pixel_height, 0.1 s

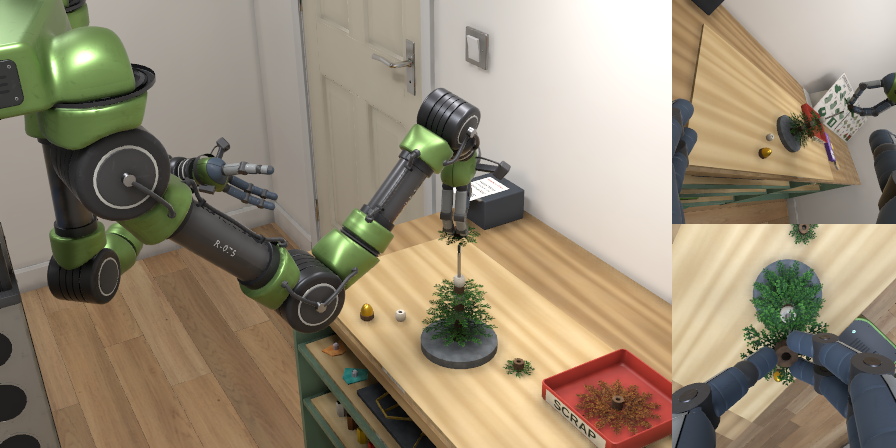R 165 745 1352, 0 100 1, -35 1 -94, 7, tips 0 -14 145, 12 11 147, -12 11 147. L -185 783 1624, 96 22 -15, 8 -77 -63, 126, tips 0 75 145, 12 -74 147, -12 -74 147. Base. Camera 1005, -3 48 88, 100 6 0

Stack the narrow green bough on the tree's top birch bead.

R459225260499500500493t500505498i500496498m500496498 L267185222 B500500500
